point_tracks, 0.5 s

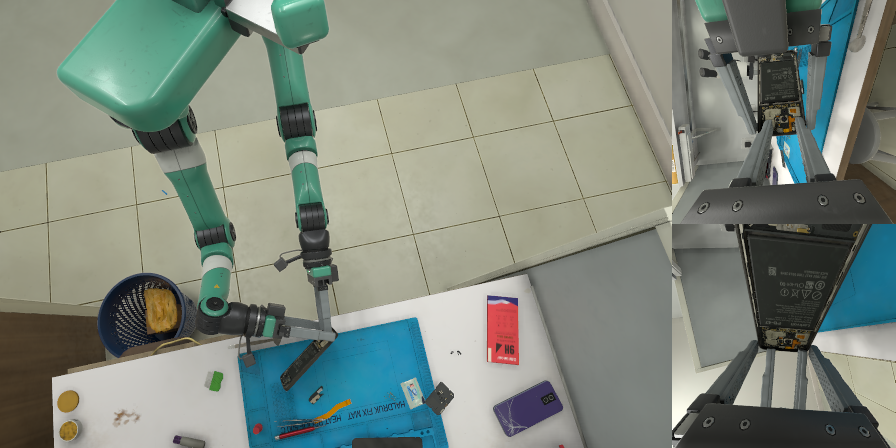R -25 238 892, 94 20 26, -26 -2 96, 74. L -24 229 897, 12 99 4, -26 -1 97, 33. Base. Camera 1021, -1 -25 -97
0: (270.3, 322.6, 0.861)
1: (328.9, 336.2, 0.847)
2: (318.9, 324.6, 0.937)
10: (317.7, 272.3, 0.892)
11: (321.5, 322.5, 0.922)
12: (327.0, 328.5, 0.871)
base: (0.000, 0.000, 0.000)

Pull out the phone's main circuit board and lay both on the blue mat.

0: (270.3, 322.7, 0.860)
1: (328.3, 335.6, 0.851)
2: (319.3, 325.3, 0.932)
10: (319.4, 273.9, 0.895)
11: (323.2, 324.1, 0.924)
12: (328.8, 329.9, 0.873)
